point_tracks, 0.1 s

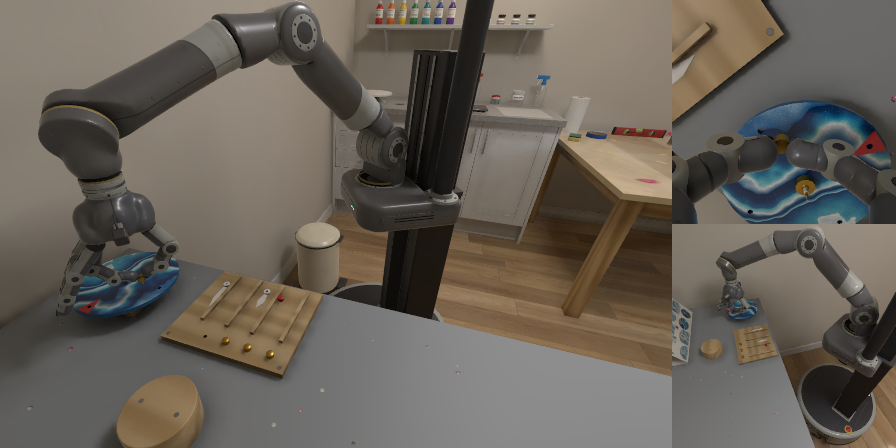R -374 100 589, -2 86 50, -84 26 -48, 6, tips 0 -17 158, 30 111 167, 0 12 160, -30 111 168. Base. Camera 486, 1 -86 -50
0: (117.3, 221.0, 0.528)
1: (146.0, 273.5, 0.595)
2: (130.7, 278.1, 0.583)
3: (0.000, -0.017, 0.158)
4: (0.030, 0.111, 0.167)
5: (0.000, 0.012, 0.160)
6: (-0.030, 0.111, 0.168)
base: (0.000, 0.000, 0.000)

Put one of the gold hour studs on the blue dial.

0: (95.1, 213.4, 0.556)
1: (122.8, 264.4, 0.623)
2: (111.2, 268.5, 0.611)
3: (0.000, -0.016, 0.157)
5: (0.000, 0.009, 0.159)
6: (-0.030, 0.111, 0.167)
